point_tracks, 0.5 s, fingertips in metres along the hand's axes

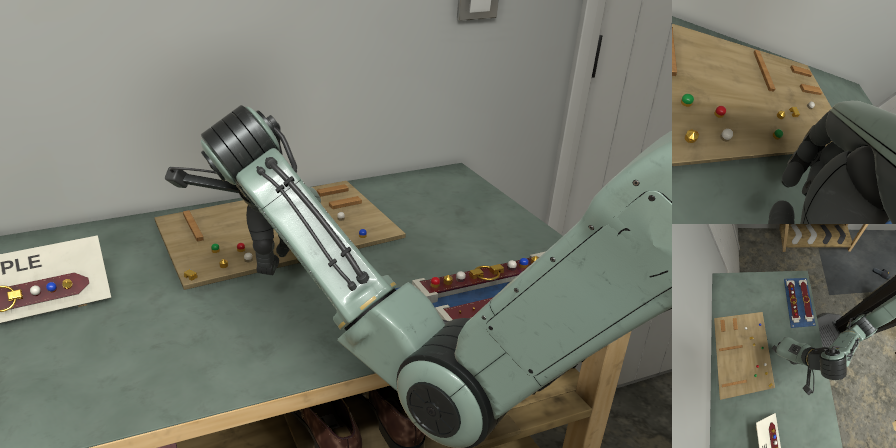R -81 56 928, 1 88 48, 34 -45 83, 8, tips 22 37 128, 24 74 130, 8 53 89, -13 49 79. Base. Camera 1393, -1 -88 -48
0: (274.8, 186.7, 0.871)
1: (275.4, 266.5, 0.917)
2: (283.2, 256.9, 0.940)
3 thumb: (0.022, 0.037, 0.128)
4 index: (0.024, 0.074, 0.130)
5 middle: (0.008, 0.053, 0.089)
6 ring: (-0.013, 0.049, 0.079)
base: (0.000, 0.000, 0.000)

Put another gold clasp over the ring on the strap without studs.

0: (202.2, 190.0, 0.890)
1: (204.4, 267.5, 0.937)
2: (217.0, 259.0, 0.958)
3 thumb: (0.022, 0.037, 0.129)
4 index: (0.024, 0.076, 0.131)
5 middle: (0.008, 0.053, 0.090)
6 ring: (-0.013, 0.049, 0.080)
